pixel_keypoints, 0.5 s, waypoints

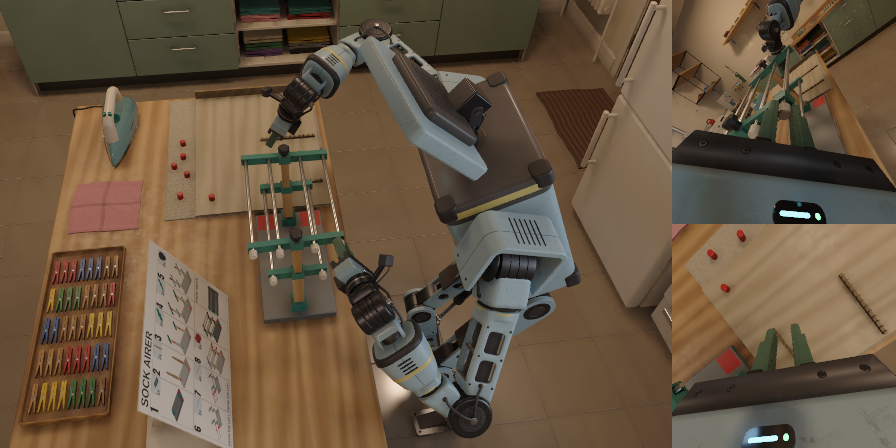R -186 -245 1818, -44 48 76, 31 -71 63, 21. L 11 49 1431, -31 -65 70, 56 47 69, 17. Base. Camera 1384, 2 -65 -76

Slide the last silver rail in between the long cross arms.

R451336500432382498439365502 L522586500510538505497522495 B500500500
